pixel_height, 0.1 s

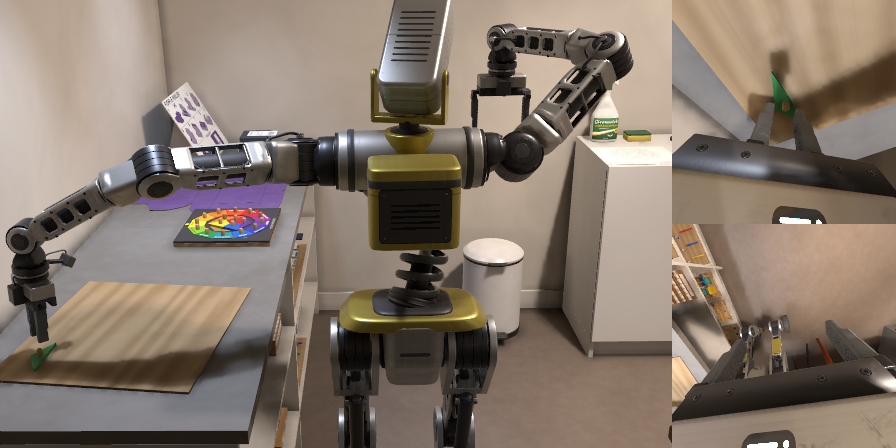R 392 438 1859, 0 100 0, 100 0 -2, 110. L -625 732 1379, -4 100 -3, 66 0 -75, 28. Base. Camera 794, -1 35 94, 100 3 0

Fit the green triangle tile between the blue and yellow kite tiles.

R498123355500500500500 L038331062500500500500 B487500501
